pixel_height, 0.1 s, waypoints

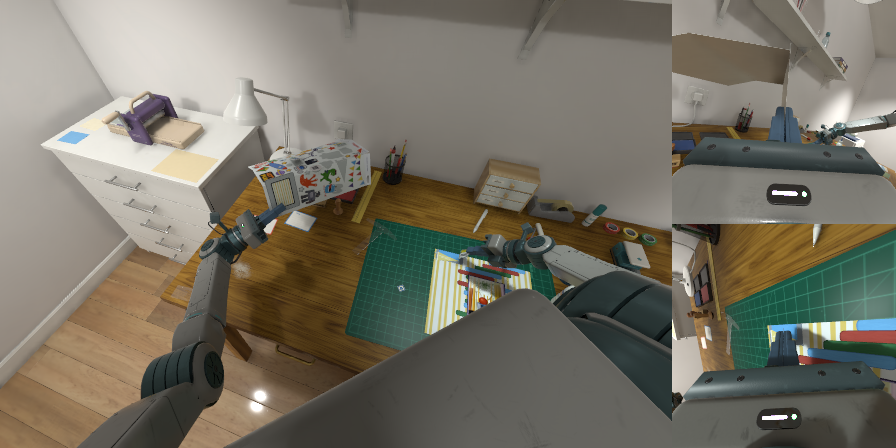R 436 774 526, -47 72 51, 73 64 -24, 0. L -153 580 538, 79 -32 52, 45 -26 -85, 0. Head -26 50. Camera 836, 0 77 64, 100 0 0

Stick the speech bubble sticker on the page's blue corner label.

R469253044500501500501 L279206256500500500499
